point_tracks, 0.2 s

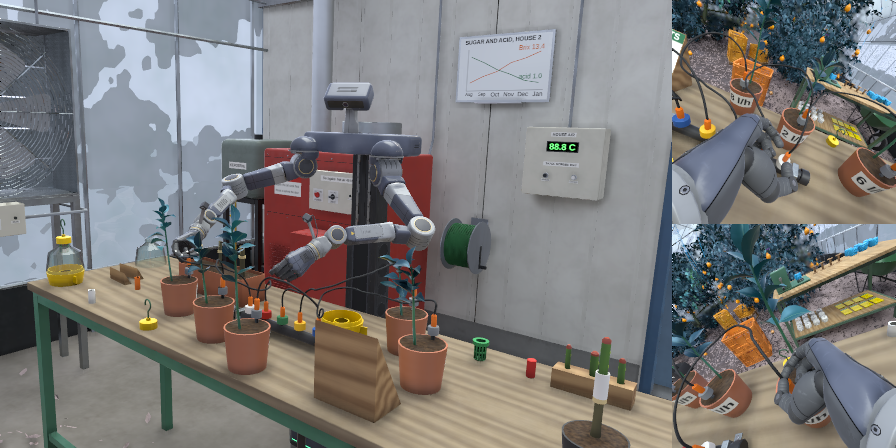R -484 115 1808, 43 63 -65, -86 7 -50, 0, tips 18 38 106, 19 53 108, 7 45 63, -10 43 56, -22 41 51. L -204 151 1720, -84 49 22, 16 -17 97, 13, tips 17 -27 106, 17 -67 108, 7 -44 75, -10 -40 66, -21 -39 60. Base. Camera 624, 3 -98 -18
0: (179.6, 234.4, 1.886)
1: (191.5, 257.6, 1.813)
2: (185.4, 258.2, 1.803)
3: (0.018, 0.038, 0.106)
4: (0.019, 0.053, 0.108)
5: (0.007, 0.045, 0.063)
6: (-0.010, 0.043, 0.056)
7: (-0.022, 0.041, 0.051)
10: (301.8, 252.9, 1.693)
11: (271.5, 269.7, 1.736)
12: (268.6, 272.4, 1.704)
13: (0.017, -0.027, 0.106)
14: (0.017, -0.067, 0.108)
15: (0.007, -0.044, 0.075)
16: (-0.010, -0.040, 0.066)
17: (-0.021, -0.039, 0.060)
base: (0.000, 0.000, 0.000)

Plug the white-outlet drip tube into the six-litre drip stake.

0: (179.7, 236.3, 1.887)
1: (191.6, 259.6, 1.815)
2: (185.6, 260.3, 1.804)
3: (0.022, 0.063, 0.087)
4: (0.025, 0.028, 0.086)
5: (0.007, 0.044, 0.063)
7: (-0.021, 0.041, 0.051)
10: (301.7, 252.9, 1.693)
11: (271.5, 269.7, 1.736)
12: (268.5, 272.5, 1.703)
14: (0.017, -0.066, 0.108)
16: (-0.010, -0.041, 0.066)
